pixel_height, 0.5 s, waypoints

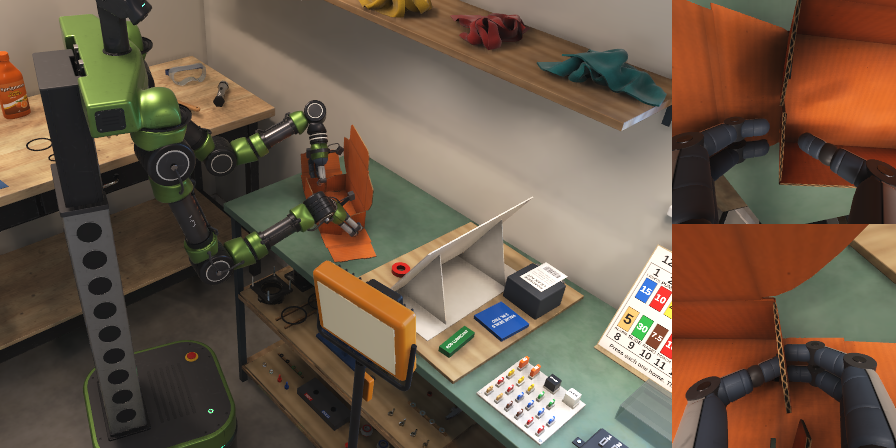R 127 1302 1770, 66 70 26, 36 1 -93, 0, tips 0 -7 127, 12 7 130, -12 8 129. L -3 1266 1966, -1 100 -1, 26 -1 -97, 27, tips 0 22 129, 12 -22 130, -12 -21 130. Base. Camera 1315, 3 59 81, 100 -5 0

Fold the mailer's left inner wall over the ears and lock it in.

R355229001501500496500t500513491i500490494m500488494 L321150143475505459503t500502501i500499500m500499500
